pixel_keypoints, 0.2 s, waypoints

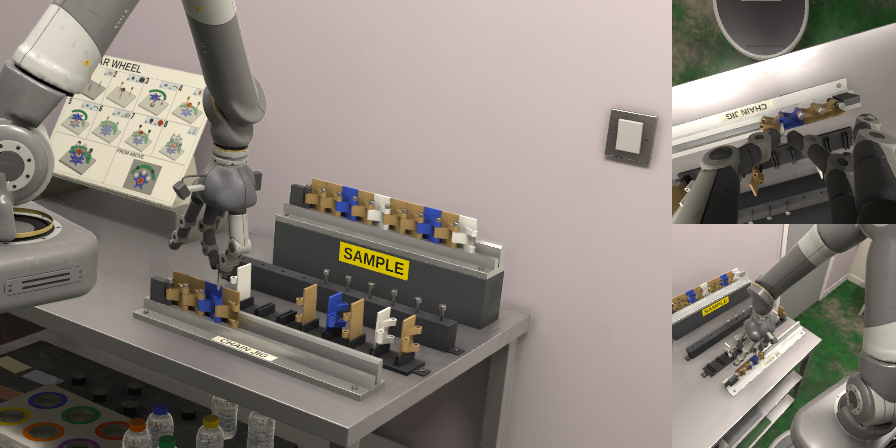R -197 60 1908, -12 93 34, -60 -34 72, 7, tips 0 -16 175, 30 102 174, 0 14 178, -30 94 176. Base. Camera 775, 8 -95 -29

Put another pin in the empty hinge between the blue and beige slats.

R390462502387563503381556500t500507498i500506495m500487495r500500500 B500500500
